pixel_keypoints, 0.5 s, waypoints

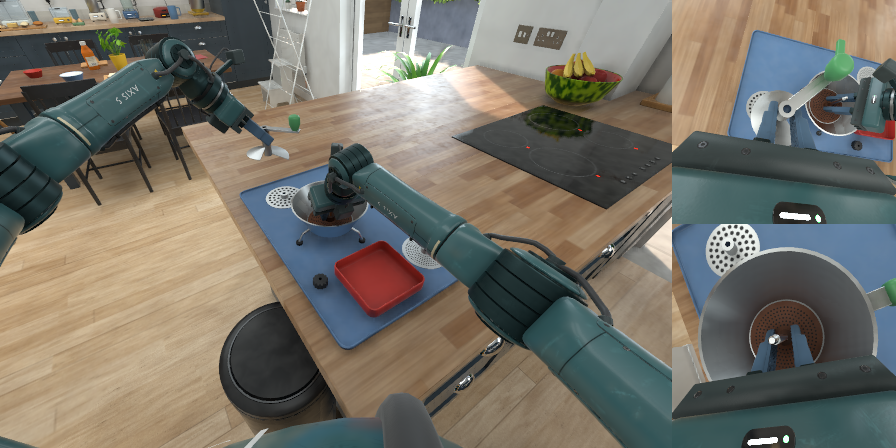R -14 -25 678, -19 34 92, 93 -25 28, 21. L -156 -191 640, 55 35 76, 53 56 -64, 18. Base. Head 11 41. Camera 486, 0 -75 -66

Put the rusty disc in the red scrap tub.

R505384382487436404500432401 L382313499430371505426365494 B500500500
